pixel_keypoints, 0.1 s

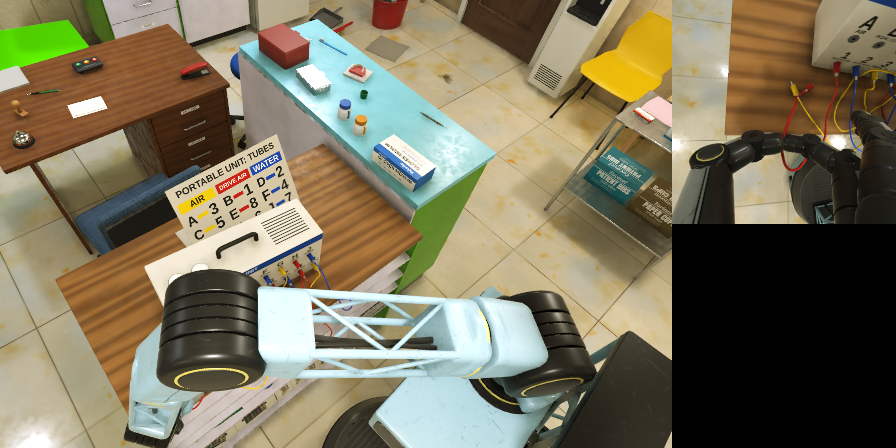R -416 428 1093, -25 18 95, 79 -53 31, 0, tips 0 -11 157, 30 95 176, 0 6 159, -30 95 176. Base. Camera 1303, 9 -59 -80

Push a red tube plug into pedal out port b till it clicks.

R326742496330735496337728496t500513492i500500500m500478484r500500500 B500500500
